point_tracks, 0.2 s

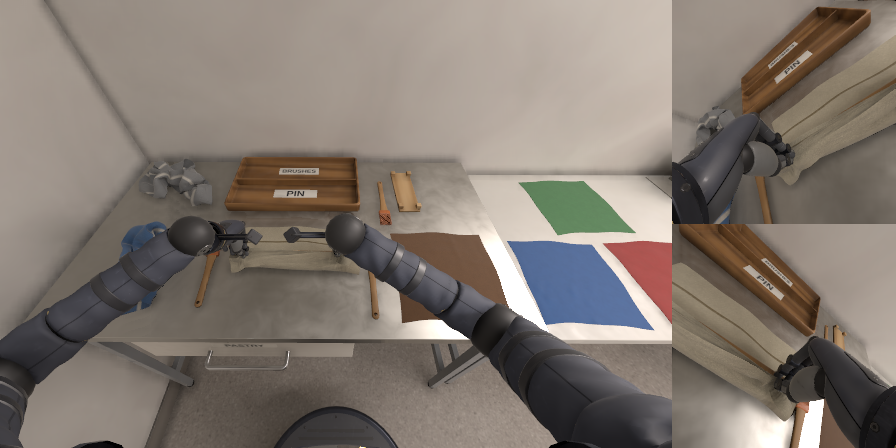R 4 69 680, 1 66 75, 0 -75 66, 0, tips 15 40 125, 22 52 126, 3 50 125, -13 47 121, -28 49 109. L -242 73 678, 0 66 75, 1 75 -66, 0, tips 14 -41 125, 22 -46 124, 3 -50 126, -13 -47 122, -28 -49 109. Base. Head 0 49. Camera 1477, 0 -66 -75
0: (336.3, 218.3, 0.590)
1: (336.5, 252.6, 0.673)
2: (336.5, 246.3, 0.687)
3: (0.015, 0.040, 0.125)
4: (0.022, 0.052, 0.126)
5: (0.003, 0.050, 0.125)
6: (-0.013, 0.047, 0.121)
7: (-0.028, 0.049, 0.109)
10: (228.0, 220.1, 0.588)
11: (241.3, 254.2, 0.671)
12: (243.0, 247.9, 0.685)
13: (0.014, -0.041, 0.125)
14: (0.022, -0.046, 0.124)
15: (0.003, -0.050, 0.126)
16: (-0.013, -0.047, 0.122)
17: (-0.028, -0.049, 0.109)
base: (0.000, 0.000, 0.000)
head: (0.000, 0.849)

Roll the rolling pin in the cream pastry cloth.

0: (336.8, 217.2, 0.594)
1: (336.9, 251.3, 0.677)
2: (336.9, 245.1, 0.690)
3: (0.019, 0.071, 0.110)
4: (0.020, 0.033, 0.117)
5: (0.004, 0.043, 0.121)
7: (-0.028, 0.050, 0.109)
10: (228.6, 218.8, 0.592)
11: (241.8, 252.8, 0.675)
12: (243.5, 246.6, 0.688)
13: (0.019, -0.073, 0.109)
14: (0.019, -0.032, 0.117)
15: (0.005, -0.038, 0.120)
